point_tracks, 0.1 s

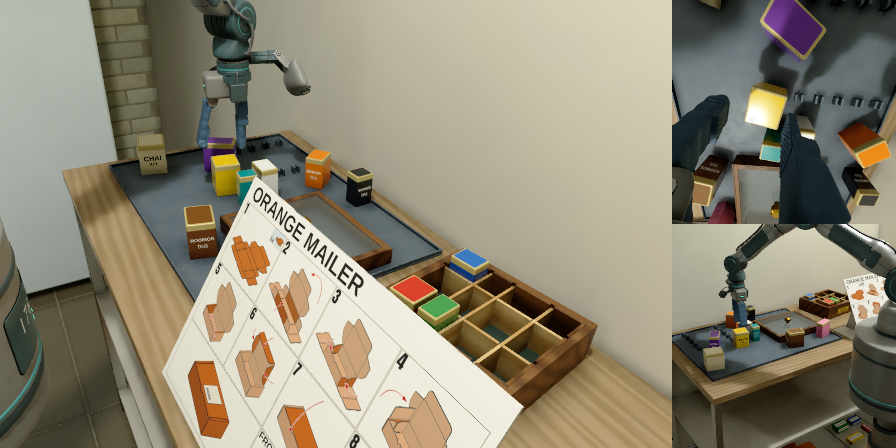R -209 -176 1153, -4 86 51, 93 -15 32, 65. Base. Camera 565, 4 -86 -51
0: (233.4, 84.8, 1.092)
1: (216.7, 142.6, 1.139)
2: (256.2, 138.5, 1.167)
base: (0.000, 0.000, 0.000)

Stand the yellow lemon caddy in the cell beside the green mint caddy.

0: (233.5, 88.4, 1.096)
1: (216.9, 145.9, 1.143)
2: (256.3, 141.7, 1.170)
